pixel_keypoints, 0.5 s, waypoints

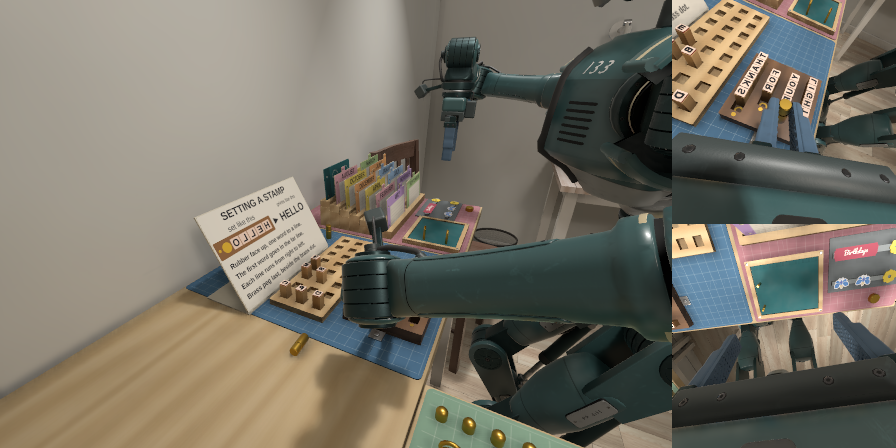R 274 -179 786, 1 91 40, 38 -38 84, 110. L 91 101 510, 26 18 95, 96 8 -28, 14. Base. Camera 387, -1 -91 -40

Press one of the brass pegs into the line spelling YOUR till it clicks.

R618310500 L536611575563606550552602547 B500500500
